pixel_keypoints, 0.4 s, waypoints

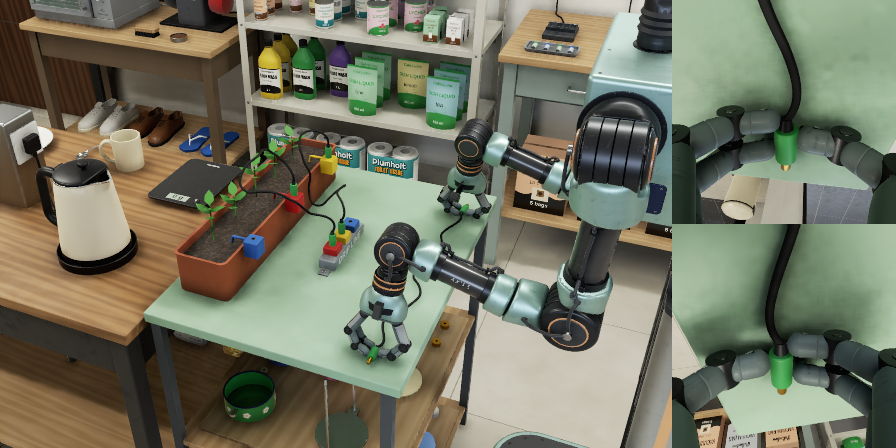R 305 -25 1851, 1 69 72, -90 -31 31, 12, tips 0 -17 128, 12 10 130, -12 13 131. L 71 247 1448, -16 89 44, 90 31 -31, 11, tips 0 17 129, 12 -11 130, -12 -13 131. Base. Camera 1827, -2 -83 -55

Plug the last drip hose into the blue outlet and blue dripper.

R630431501628487502621483500t500519488i500485492m500483490 L548615501540698502531692500t500480488i500515491m500518489 B500500500
